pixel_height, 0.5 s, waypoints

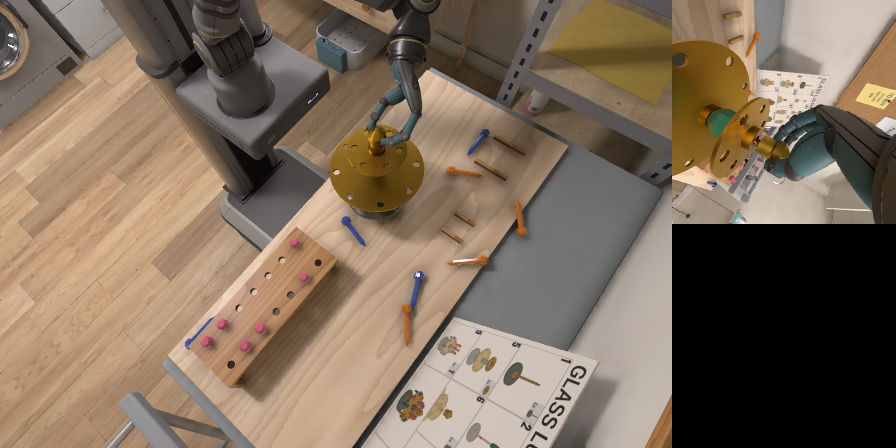R 29 567 400, -70 50 -51, 61 5 -79, 25, tips 13 21 104, 21 56 105, 5 60 105. Base. Camera 804, -8 92 38, 100 8 0

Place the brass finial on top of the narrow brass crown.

R379132235499506501486t500501500i500500500m500499500 B499501500
